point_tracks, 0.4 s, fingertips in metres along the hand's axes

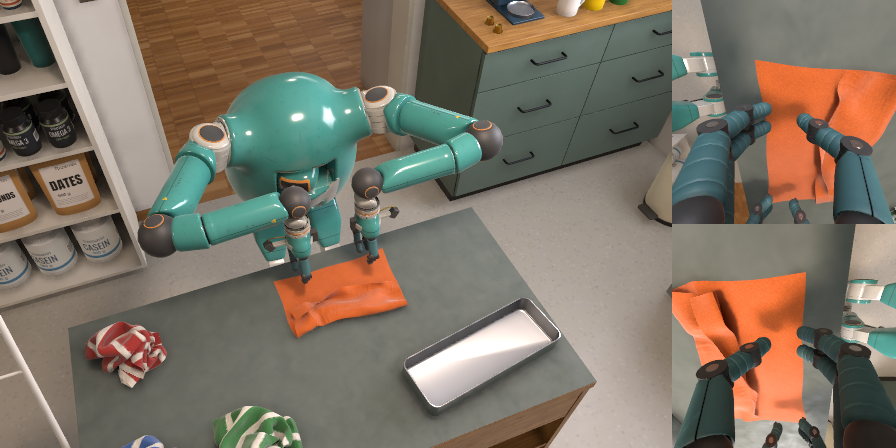R -84 118 1480, 3 71 71, -32 -66 68, 28, tips 0 -23 146, 12 22 147, -12 22 147. L 79 73 1518, 3 71 70, 32 66 -68, 28, tips 0 23 145, 12 -22 147, -12 -22 146. Base. Camera 2101, -1 -66 -76
0: (297.5, 237.2, 1.396)
1: (303.9, 277.4, 1.464)
2: (298.4, 263.6, 1.497)
3 thumb: (0.000, -0.023, 0.146)
4 index: (0.012, 0.022, 0.147)
5 middle: (-0.012, 0.022, 0.147)
10: (366.0, 218.1, 1.434)
11: (369.2, 258.3, 1.502)
12: (362.6, 245.3, 1.534)
13 thumb: (0.000, 0.023, 0.145)
14 index: (0.012, -0.022, 0.147)
15 middle: (-0.012, -0.022, 0.146)
base: (0.000, 0.000, 0.000)

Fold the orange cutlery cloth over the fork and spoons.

0: (298.4, 244.0, 1.411)
1: (303.8, 281.2, 1.486)
2: (298.3, 266.5, 1.516)
10: (365.5, 225.2, 1.450)
11: (367.4, 262.3, 1.527)
12: (360.9, 248.6, 1.556)
